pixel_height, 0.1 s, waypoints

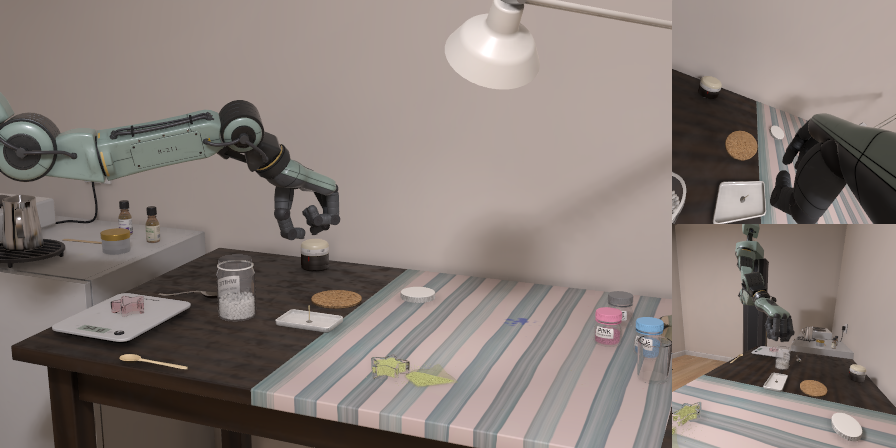R -54 437 1654, 7 100 5, 82 -9 57, 4, tips 23 40 128, 24 72 129, 8 53 89, -13 48 80. Camera 600, 0 24 97, 100 1 0

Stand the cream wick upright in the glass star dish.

R309252136500501500502t500498501i500502501m500500500r500500501
